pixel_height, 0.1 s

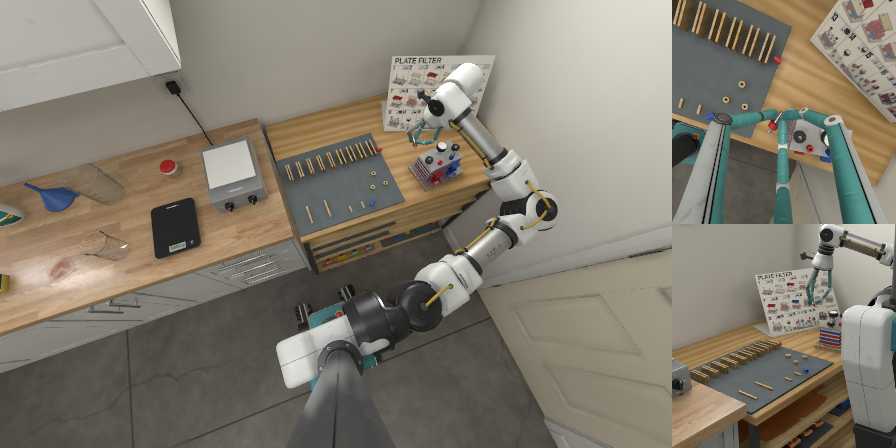R 295 762 627, -9 97 21, 98 5 21, 6, tips 0 -17 200, 7 0 199, -5 0 199. Base. Camera 979, 0 93 36, 100 0 0

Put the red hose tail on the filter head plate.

R432145209533494511497t500515495i497488496m502490497 B500500500
